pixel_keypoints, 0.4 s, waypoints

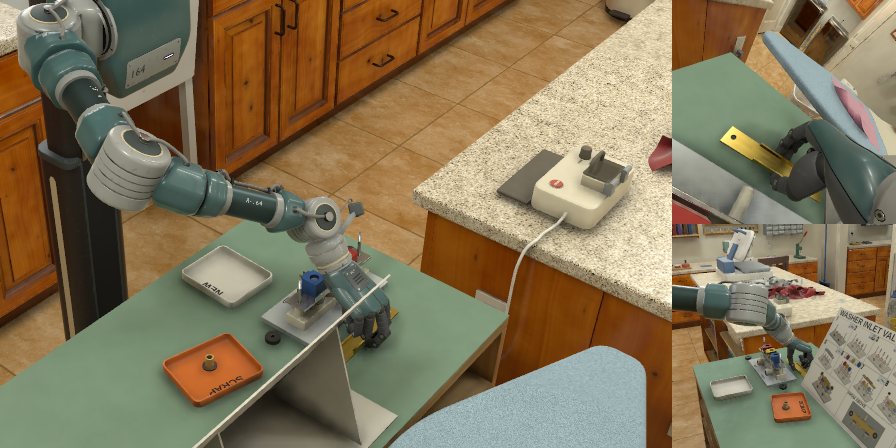R 45 182 1743, -5 80 60, 81 38 -44, 26, tips 15 25 125, 24 65 125, 6 66 125, -10 41 66, -21 39 59. Base. Camera 2045, 5 -80 -59

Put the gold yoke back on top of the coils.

R532568495520646493533657498t501519495i499491498m500493497r500500495l500500496 B500500500
